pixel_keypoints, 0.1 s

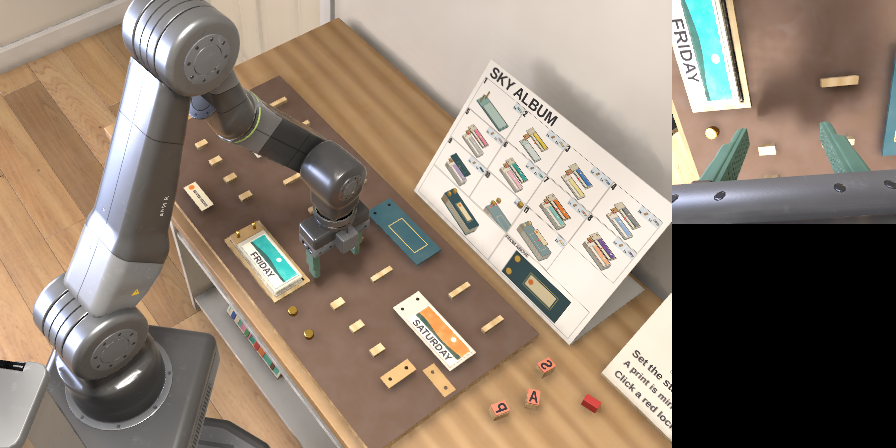R -3 59 1366, 0 60 80, 81 -47 35, 73. Base. Camera 1208, 0 -60 -80

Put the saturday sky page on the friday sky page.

R525506491502588491545548491 B500500500
